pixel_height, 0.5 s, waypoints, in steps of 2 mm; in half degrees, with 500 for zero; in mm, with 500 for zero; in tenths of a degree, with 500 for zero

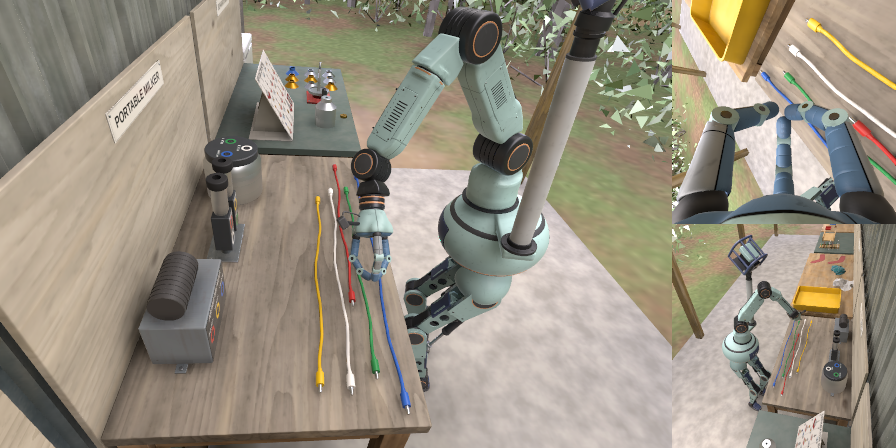R 134 619 592, 6 70 -71, -11 71 69, 7, tips 0 -15 144, 8 5 142, -8 5 142. Base. Camera 1607, 5 63 78, 100 -8 0

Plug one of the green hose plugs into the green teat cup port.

R368308468503503496520t500494503i510506505m490506505 B499500500
